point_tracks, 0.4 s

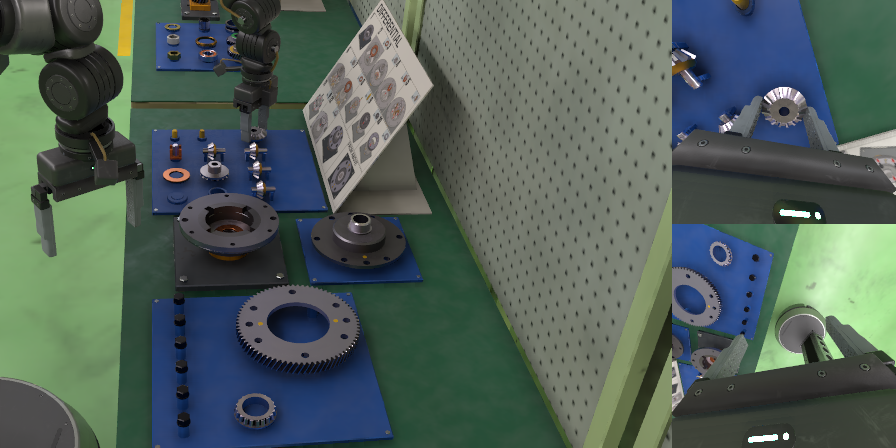R -313 8 1166, -9 83 55, -75 31 -59, 110. L -183 -210 2029, -9 83 55, 47 -45 76, 59. Base. Camera 987, 9 -83 -55
0: (85.7, 147.4, 1.100)
1: (136.0, 213.7, 1.204)
2: (44.6, 245.6, 1.127)
10: (255.6, 80.3, 1.963)
11: (262.7, 123.0, 2.059)
12: (243.9, 136.1, 2.000)
base: (0.000, 0.000, 0.000)

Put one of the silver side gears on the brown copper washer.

10: (256.0, 70.6, 1.951)
11: (262.3, 114.6, 2.044)
12: (245.3, 126.3, 1.990)
